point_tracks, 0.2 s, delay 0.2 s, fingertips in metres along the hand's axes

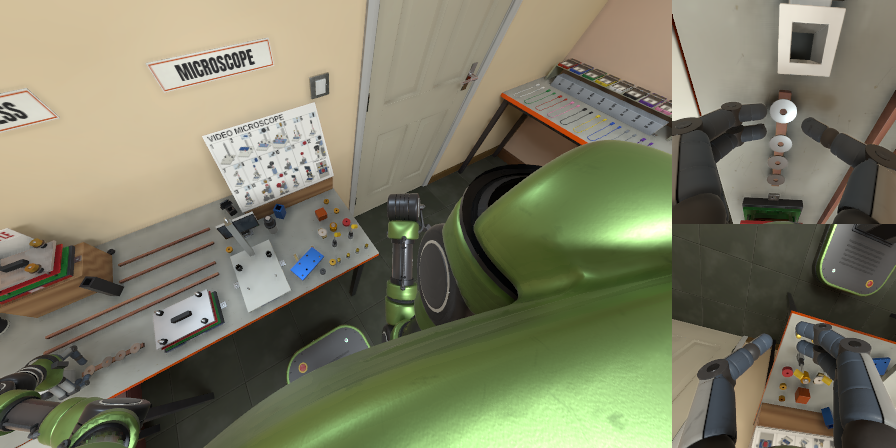R 218 28 795, 0 52 85, -63 66 -41, 26, tips 0 -22 145, 12 21 147, -12 21 146. L -798 467 714, 0 52 85, -49 -75 46, 34, tips 0 26 130, 12 -25 131, -12 -25 130. Base. Camera 879, 0 -52 -85
0: (405.5, 211.6, 0.692)
1: (399.6, 226.4, 0.804)
2: (392.9, 235.2, 0.785)
3 thumb: (0.000, -0.022, 0.145)
4 index: (0.012, 0.021, 0.147)
5 middle: (-0.012, 0.021, 0.146)
10: (42.7, 371.3, 0.612)
11: (84.8, 361.0, 0.726)
12: (84.4, 378.6, 0.702)
13 thumb: (0.000, 0.026, 0.130)
14 index: (0.012, -0.025, 0.131)
15 middle: (-0.012, -0.025, 0.130)
base: (0.000, 0.000, 0.000)

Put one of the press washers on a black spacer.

0: (405.5, 211.6, 0.692)
1: (399.6, 226.4, 0.804)
2: (393.0, 235.2, 0.785)
4 index: (0.012, 0.022, 0.146)
5 middle: (-0.012, 0.021, 0.147)
10: (45.5, 371.6, 0.618)
11: (86.8, 361.3, 0.733)
12: (86.3, 379.0, 0.708)
13 thumb: (0.000, 0.027, 0.129)
